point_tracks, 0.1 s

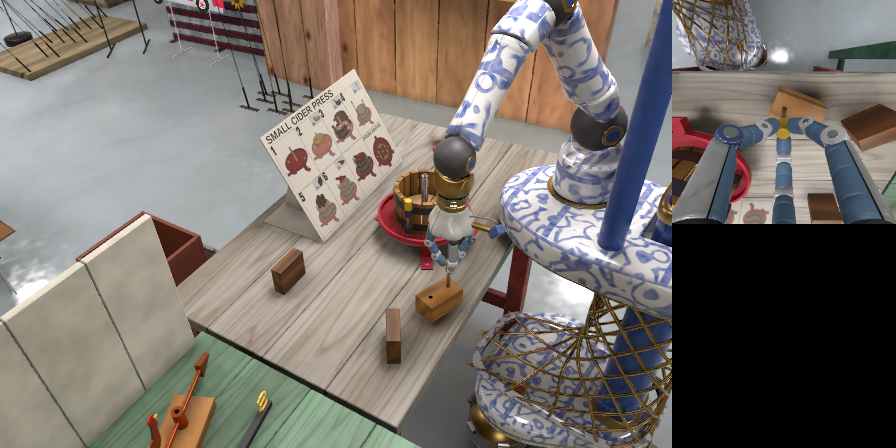R 232 78 1158, 9 78 62, -89 34 -30, 10, tips 0 -14 146, 11 6 146, -11 6 146. Base. Camera 914, -8 -78 -62
0: (450.8, 215.1, 1.083)
1: (454.7, 258.7, 1.162)
2: (442.4, 264.0, 1.153)
3: (0.000, -0.014, 0.146)
4: (0.011, 0.006, 0.146)
5: (-0.011, 0.006, 0.146)
base: (0.000, 0.000, 0.000)

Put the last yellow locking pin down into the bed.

0: (451.5, 203.1, 1.065)
1: (453.3, 249.1, 1.143)
2: (445.1, 252.6, 1.137)
3: (0.000, -0.002, 0.140)
4: (-0.005, -0.003, 0.136)
5: (0.005, -0.002, 0.137)
